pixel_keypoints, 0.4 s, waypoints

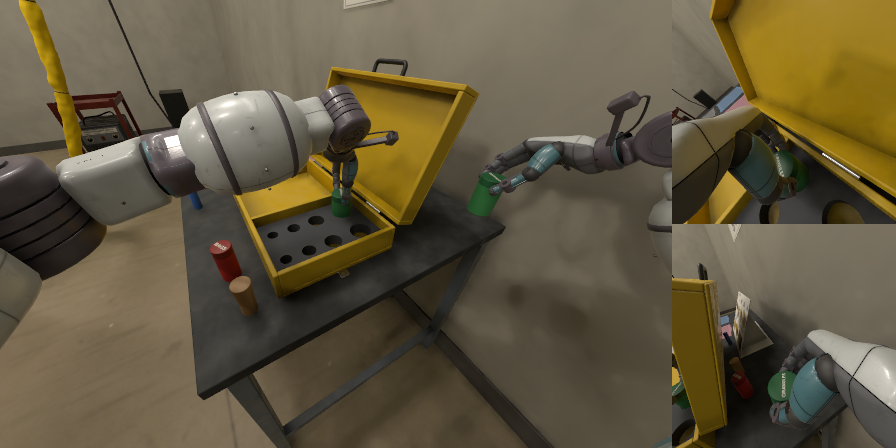R 371 -101 542, -65 49 58, 23 -60 77, 48, tips 21 23 153, 29 91 155, 5 92 155. L 22 -88 646, 0 79 62, 10 62 -78, 46, tips 22 -25 153, 30 -90 154, 6 -93 155. Base. Head -22 38. Camera 439, 0 -79 -62

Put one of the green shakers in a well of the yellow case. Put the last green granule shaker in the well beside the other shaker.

R716383499659442510652428489t502523496i500484497m501490498 L508393506508462515505448497t501478495i500514497m500509498
